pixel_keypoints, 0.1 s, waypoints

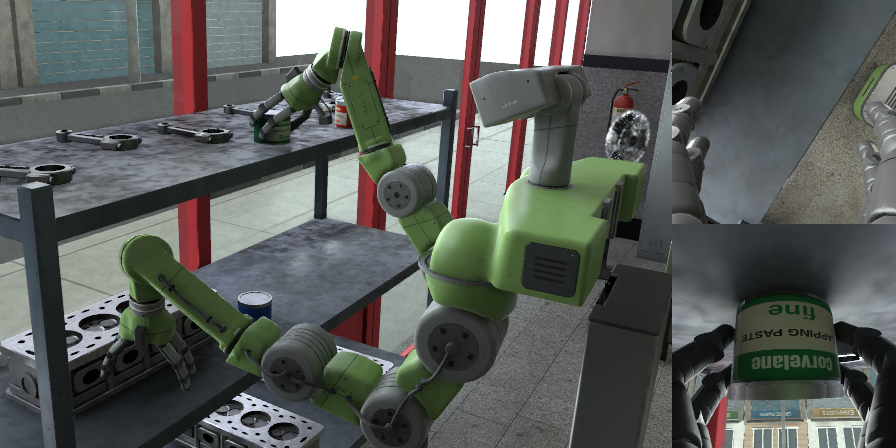R -141 -217 1560, -63 52 57, -54 23 -81, 76, tips 19 -46 147, 18 46 147, -18 44 147, -18 -44 147. L -342 269 1295, -12 84 52, 99 15 -2, 126, tips 18 74 147, 18 -74 147, -18 -74 147, -18 74 147. Camera 1861, 3 -95 -31

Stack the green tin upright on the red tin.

R468301500447349496425355505t500515499i500477498m500477497r500523497 L312642500352727500275708500
